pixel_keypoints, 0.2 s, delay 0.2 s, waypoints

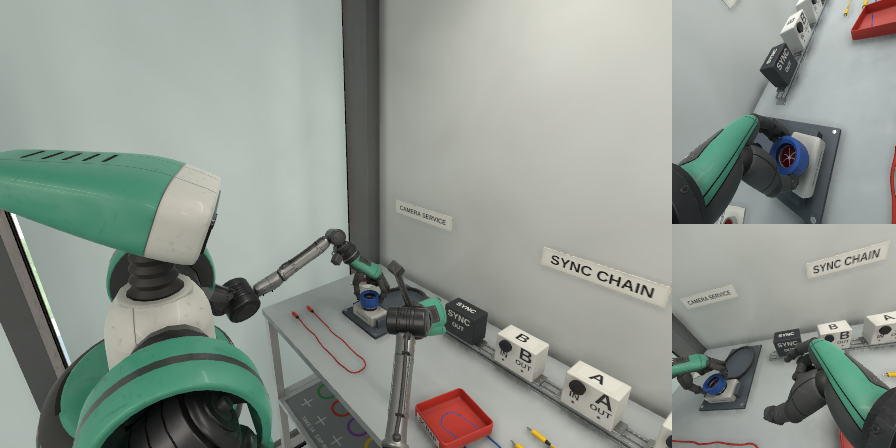R 180 211 869, -22 35 91, 95 -15 28, 52, tips 15 1 125, 15 92 125, 6 43 74, -10 40 66, -21 39 60. L 105 228 1155, 3 93 36, -99 -2 15, 50, tips 13 -14 124, 24 -80 126, 6 -79 125, -10 -40 61, -21 -40 55. Base. Camera 714, -4 -93 -36

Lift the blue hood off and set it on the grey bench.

R599621499561638498590627500t500500500i500500500m500500500r500500500l500500500 L532556499526613479539603517t504492500i499505500m500503500r500499496l500500497 B500500500
